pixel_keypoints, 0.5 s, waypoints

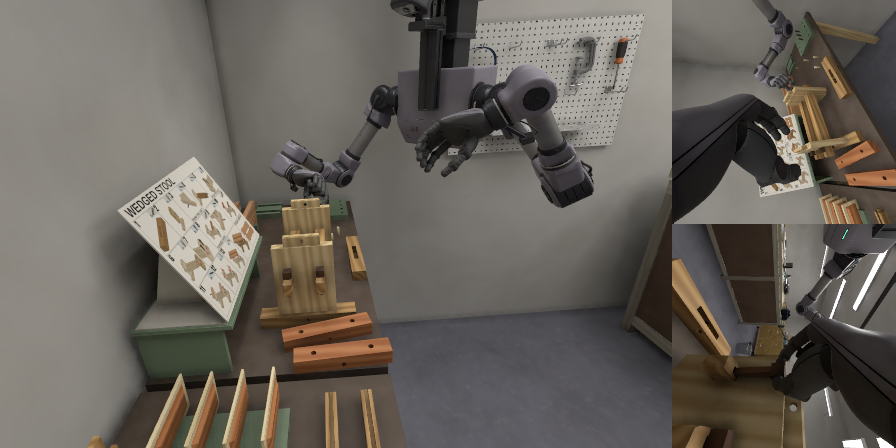R -59 -64 1153, 14 83 -54, 96 -25 -14, 5, tips 15 33 124, 22 61 125, 5 45 63, -12 43 55, -28 41 51. L 218 -122 771, -61 80 2, 42 34 -84, 46, tips 15 -16 124, 23 -77 125, 5 -77 125, -14 -78 122, -35 -78 109. Base. Camera 1416, -5 -91 -40

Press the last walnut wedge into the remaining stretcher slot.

R477433503479476502483474504t504520493i498480492m500500500r500500500l500500500 L632349500608419504590410497t500500500i500500500m500500500r500500500l500501500 B500500500
